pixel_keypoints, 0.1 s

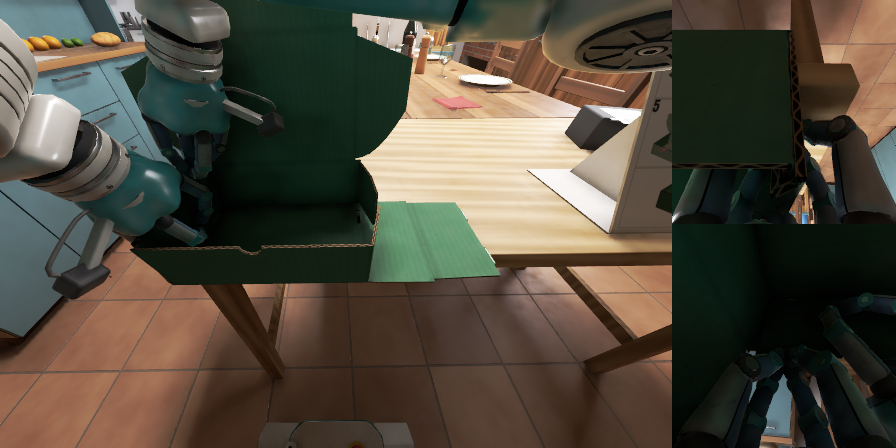R -194 -77 305, -40 58 71, -71 29 -64, 0, tips 0 -5 124, 6 0 122, 0 6 127, -7 0 126. L -197 2 307, 4 36 93, -70 68 -23, 15, tips 0 15 121, 13 0 120, 0 -13 120, -15 0 121. Base. Head 0 43. Camera 1013, 0 -73 -68

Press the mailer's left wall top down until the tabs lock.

R356292530369422521353425522t500509496i491500495m500487490r515500491 L270428501351508506363493495t500493497i493501497m499507497r511501494 B500500500 E500500
